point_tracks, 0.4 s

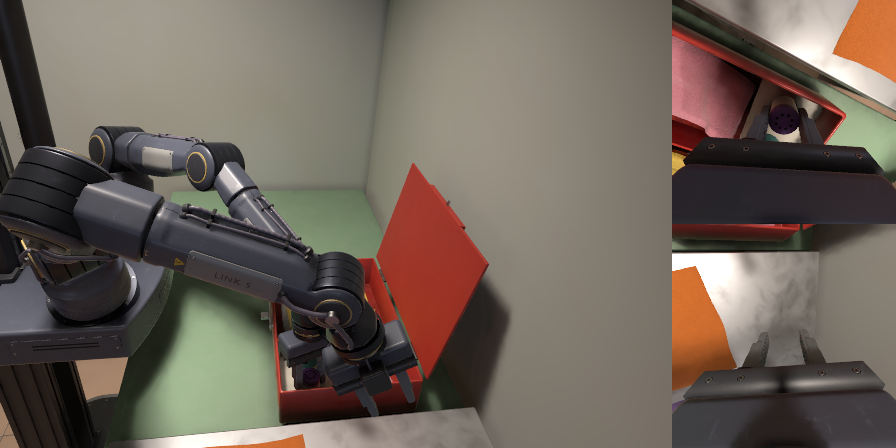R 76 247 677, 35 77 54, 92 -38 -5, 44. L -51 307 943, -3 90 44, -86 20 -46, 39. Base. Camera 815, 7 -86 -51
0: (362.2, 344.6, 0.612)
1: (368.0, 406.4, 0.679)
2: (410.1, 389.8, 0.676)
10: (309.2, 330.5, 0.890)
11: (295.3, 384.6, 0.929)
12: (322.0, 374.1, 0.957)
base: (0.000, 0.000, 0.000)

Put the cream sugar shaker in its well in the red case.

0: (362.3, 344.4, 0.613)
1: (368.0, 406.3, 0.679)
2: (410.1, 389.7, 0.676)
10: (309.2, 331.5, 0.892)
11: (291.9, 386.8, 0.928)
12: (325.3, 373.5, 0.962)
